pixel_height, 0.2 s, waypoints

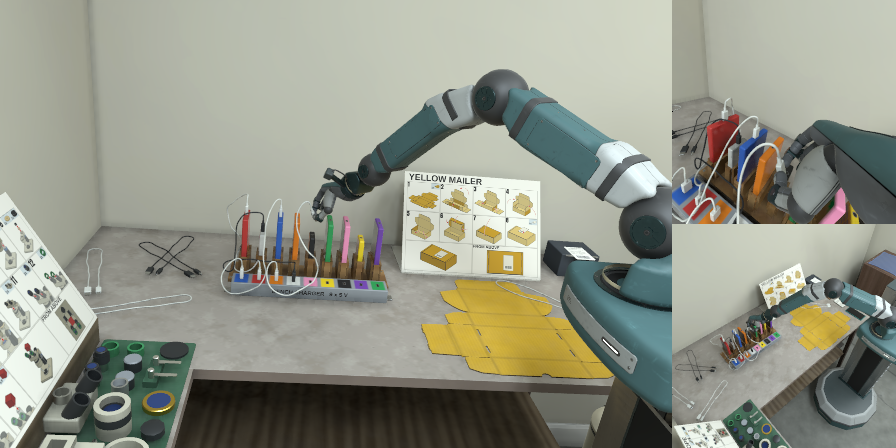R -8 512 1331, -46 89 -4, -18 -6 98, 3, tips 18 33 107, 19 57 109, 6 45 63. Base. Camera 707, 4 37 93, 100 -10 0

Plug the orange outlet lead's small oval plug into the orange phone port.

R313216195495512512497t501512493i503486492m500499500 B500500500
